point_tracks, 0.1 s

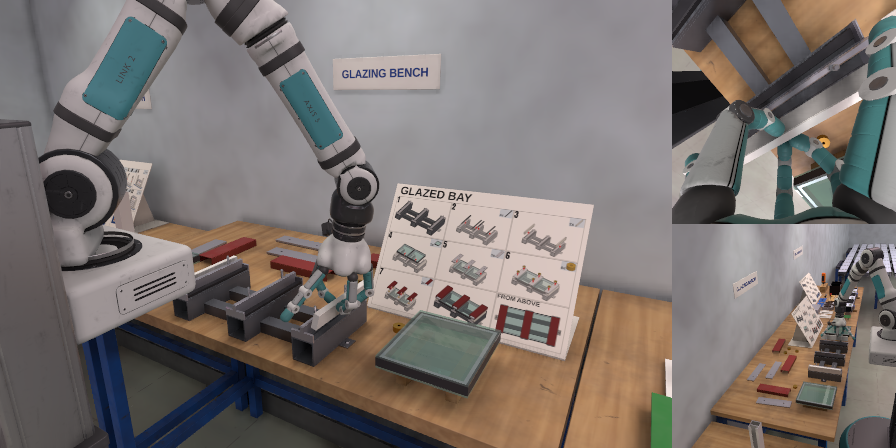R 2 157 907, -13 91 38, 83 31 -46, 11, tips 0 -12 133, 112 -36 130, 7 12 133, -7 12 133, -112 -36 130. Base. Camera 512, -2 -95 -30
0: (344.6, 249.0, 0.861)
1: (329.3, 301.8, 0.914)
2: (342.6, 308.1, 0.900)
3: (0.000, -0.012, 0.133)
4: (0.112, -0.036, 0.130)
5: (0.007, 0.012, 0.133)
6: (-0.007, 0.012, 0.133)
7: (-0.112, -0.036, 0.130)
base: (0.000, 0.000, 0.000)

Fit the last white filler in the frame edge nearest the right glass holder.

0: (341.1, 248.3, 0.869)
1: (327.8, 303.2, 0.915)
2: (336.4, 307.2, 0.905)
3: (0.000, -0.007, 0.129)
4: (0.112, -0.036, 0.129)
5: (0.005, 0.007, 0.129)
6: (-0.005, 0.006, 0.129)
7: (-0.112, -0.037, 0.130)
